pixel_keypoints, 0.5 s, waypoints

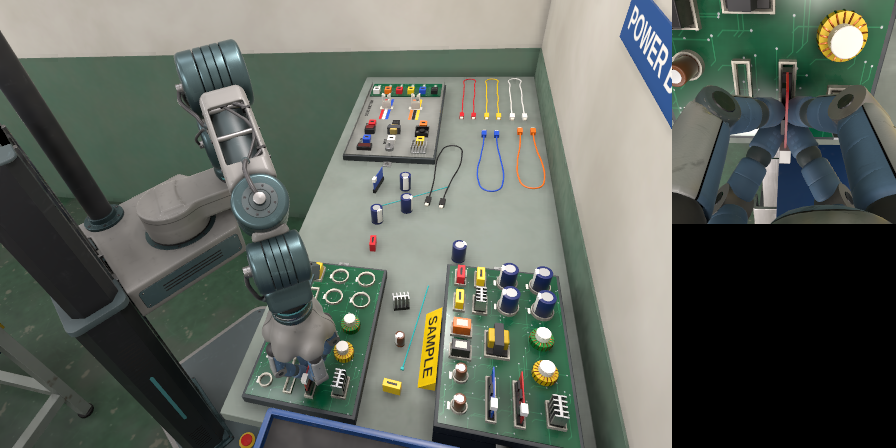R -46 240 722, 10 73 67, 52 54 -66, 6, tips 0 -12 156, 13 0 156, 0 12 157, -13 0 157. Base. Camera 1531, -12 -73 -68

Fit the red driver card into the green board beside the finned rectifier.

R464657515472710510477723516t500512493i481500488m500479487r522500487 B500500500
